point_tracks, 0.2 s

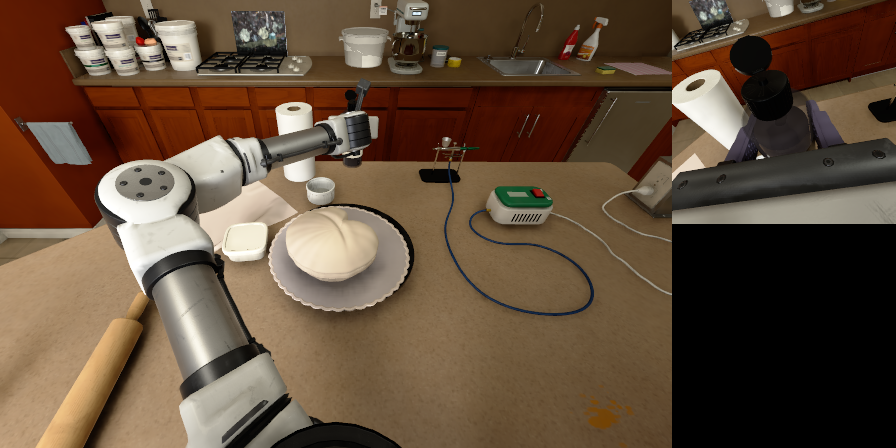R 45 -259 759, 6 -37 93, 100 3 -5, 53. Base. Head 0 42. Camera 1477, 0 -74 -67
0: (352.0, 126.8, 0.648)
1: (338.4, 123.5, 0.761)
2: (366.2, 123.8, 0.758)
base: (0.000, 0.000, 0.000)
head: (0.000, 0.732)

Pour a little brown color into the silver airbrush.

0: (352.4, 126.4, 0.647)
1: (339.1, 123.2, 0.760)
2: (366.1, 123.5, 0.757)
base: (-0.001, -0.032, 0.005)
